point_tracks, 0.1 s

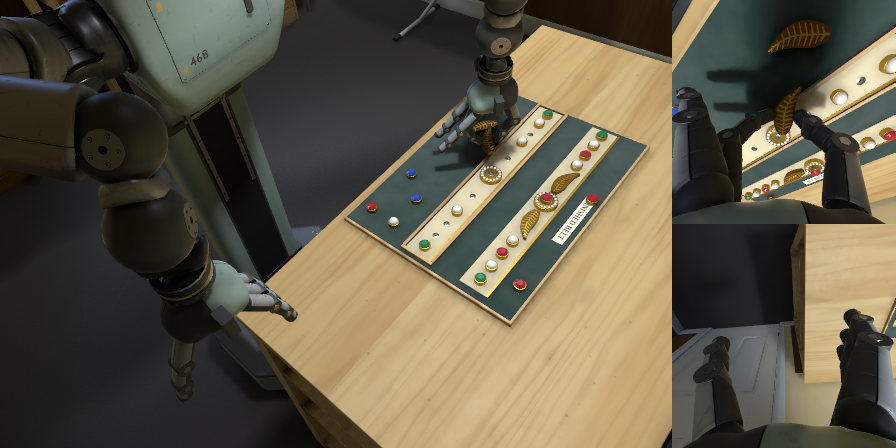R -125 145 627, 15 61 78, 69 -63 36, 126, tips 0 -75 145, 23 74 147, 0 74 147, -23 74 147. L 308 -177 1051, 15 61 78, 99 -13 -9, 18, tips 0 20 145, 23 -94 136, 0 -16 146, -23 -97 134. Base. Camera 822, -15 -61 -78
0: (196.5, 293.1, 0.533)
1: (183.9, 387.9, 0.601)
2: (275.6, 301.4, 0.653)
3: (0.000, -0.075, 0.145)
4: (0.023, 0.074, 0.147)
5: (0.000, 0.074, 0.147)
6: (-0.023, 0.074, 0.147)
10: (492.1, 87.6, 0.957)
11: (496.3, 134.2, 1.049)
12: (477.2, 136.9, 1.053)
13: (0.000, 0.020, 0.145)
14: (0.023, -0.094, 0.136)
15: (0.000, -0.016, 0.146)
16: (-0.023, -0.097, 0.134)
base: (0.000, 0.000, 0.000)

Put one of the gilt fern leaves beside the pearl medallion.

0: (196.5, 293.3, 0.533)
1: (183.8, 388.0, 0.600)
2: (275.5, 301.5, 0.653)
10: (500.6, 89.1, 0.951)
11: (500.9, 137.7, 1.041)
12: (489.0, 136.9, 1.048)
13: (0.000, 0.018, 0.144)
14: (0.023, -0.099, 0.132)
15: (0.000, -0.014, 0.146)
16: (-0.023, -0.100, 0.132)
base: (0.000, 0.000, -0.001)
